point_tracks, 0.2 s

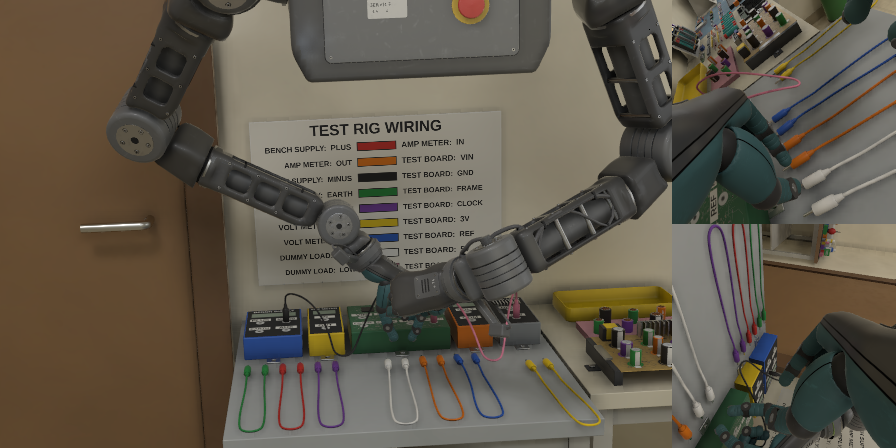R 118 137 1463, -1 29 96, -100 6 -3, 14, tips 15 26 124, 15 67 125, 7 43 74, -10 40 66. L 114 186 1600, 4 97 23, -100 4 0, 6, tips 15 -32 124, 16 -62 126, 6 -43 74, -10 -40 66. Base. Camera 610, -4 -97 -23
0: (418.0, 294.3, 1.348)
1: (421.9, 310.6, 1.463)
2: (400.1, 312.0, 1.462)
3: (0.015, 0.026, 0.124)
4: (0.015, 0.067, 0.125)
5: (0.007, 0.043, 0.074)
6: (-0.010, 0.040, 0.066)
10: (400.6, 264.6, 1.573)
11: (394.4, 332.9, 1.600)
12: (409.7, 332.3, 1.600)
13: (0.015, -0.032, 0.124)
14: (0.016, -0.062, 0.126)
15: (0.006, -0.043, 0.074)
16: (-0.010, -0.040, 0.066)
base: (0.000, 0.000, 0.000)

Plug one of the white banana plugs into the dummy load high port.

0: (418.2, 294.2, 1.348)
1: (422.0, 310.5, 1.463)
2: (400.3, 311.9, 1.462)
3: (0.015, 0.027, 0.124)
4: (0.015, 0.068, 0.125)
5: (0.007, 0.044, 0.074)
6: (-0.010, 0.040, 0.065)
10: (402.5, 271.8, 1.573)
11: (396.2, 340.0, 1.600)
12: (411.5, 339.4, 1.600)
14: (0.016, -0.061, 0.126)
15: (0.006, -0.044, 0.074)
16: (-0.010, -0.040, 0.065)
